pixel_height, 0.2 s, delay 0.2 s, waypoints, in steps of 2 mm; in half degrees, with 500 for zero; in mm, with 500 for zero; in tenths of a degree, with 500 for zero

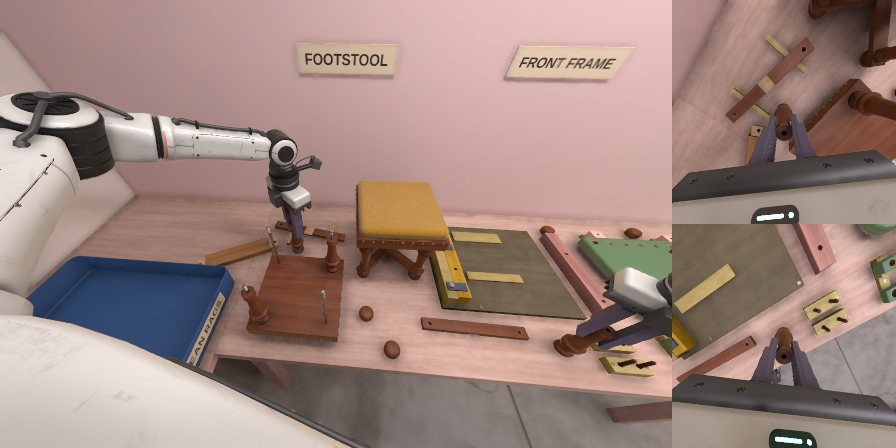R 531 491 156, 0 100 0, 72 0 -69, 25. L -120 486 445, 0 100 0, 67 0 -74, 24. Base. Camera 1312, 0 72 70, 100 0 0

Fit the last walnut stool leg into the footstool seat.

R577327419500500500475 L289221434500500500476 B500500500
